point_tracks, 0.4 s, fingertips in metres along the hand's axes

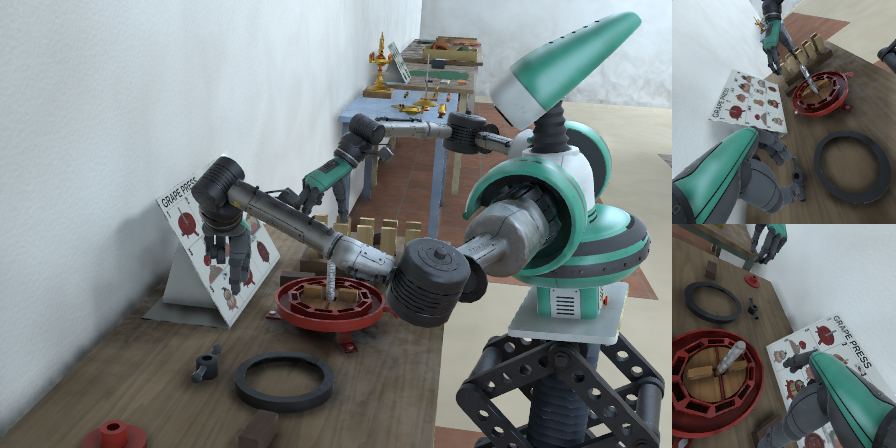R -31 -5 1598, -9 93 36, -84 12 -52, 96, tips 15 -11 123, 24 105 124, 6 105 125, -10 40 66, -22 39 59. L -164 93 1226, -4 95 32, 1 32 -95, 33, tips 16 -23 124, 23 -71 125, 7 -70 126, -10 -41 66, -21 -39 60. Base. Camera 697, 4 -95 -32
0: (325.5, 167.3, 1.555)
1: (343.2, 217.3, 1.629)
2: (297.3, 223.8, 1.568)
3 thumb: (0.015, -0.011, 0.123)
4 index: (0.024, 0.105, 0.124)
5 middle: (0.006, 0.105, 0.125)
6 ring: (-0.010, 0.040, 0.066)
7 little: (-0.022, 0.039, 0.059)
10: (236.0, 210.3, 1.188)
11: (234.3, 285.7, 1.201)
12: (237.9, 273.2, 1.251)
13 thumb: (0.016, -0.023, 0.124)
14 index: (0.023, -0.071, 0.125)
15 middle: (0.007, -0.070, 0.126)
16 ring: (-0.010, -0.041, 0.066)
17 little: (-0.021, -0.039, 0.060)
base: (0.000, 0.000, 0.000)

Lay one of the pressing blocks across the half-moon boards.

0: (307.5, 191.0, 1.650)
1: (331.6, 243.3, 1.684)
2: (280.5, 243.5, 1.666)
3 thumb: (0.015, -0.012, 0.123)
6 ring: (-0.010, 0.040, 0.065)
7 little: (-0.021, 0.039, 0.060)
10: (235.9, 210.3, 1.188)
11: (234.3, 285.8, 1.201)
12: (237.9, 273.2, 1.251)
13 thumb: (0.015, -0.022, 0.124)
